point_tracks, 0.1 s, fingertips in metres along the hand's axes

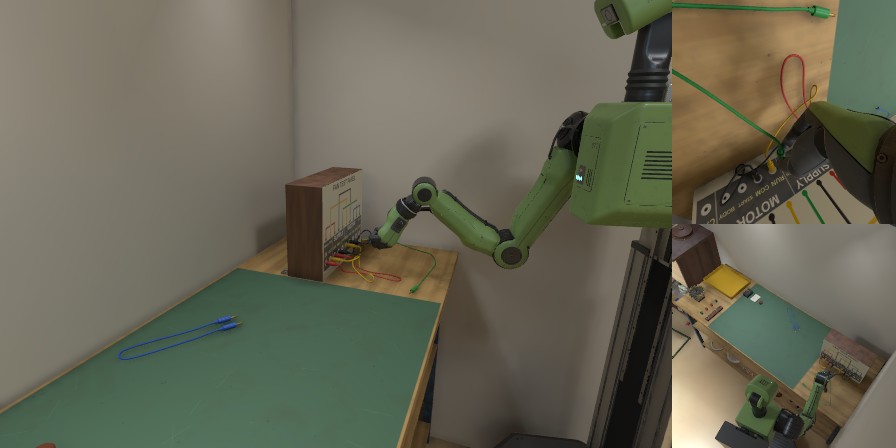R 114 44 1230, -55 19 81, -30 86 -41, 0, tips 11 38 124, 16 59 125, 7 44 65, -10 42 58. Base. Camera 478, 1 -96 -28
0: (399.6, 230.6, 1.133)
1: (373.4, 234.8, 1.234)
2: (371.7, 240.6, 1.226)
3 thumb: (0.011, 0.038, 0.124)
4 index: (0.016, 0.059, 0.125)
5 middle: (0.007, 0.044, 0.065)
6 ring: (-0.010, 0.042, 0.058)
base: (0.000, 0.000, 0.000)

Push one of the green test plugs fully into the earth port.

0: (393.0, 238.6, 1.133)
1: (364.9, 241.3, 1.229)
2: (363.3, 247.3, 1.220)
3 thumb: (0.013, 0.045, 0.122)
4 index: (0.017, 0.051, 0.123)
5 middle: (0.007, 0.044, 0.064)
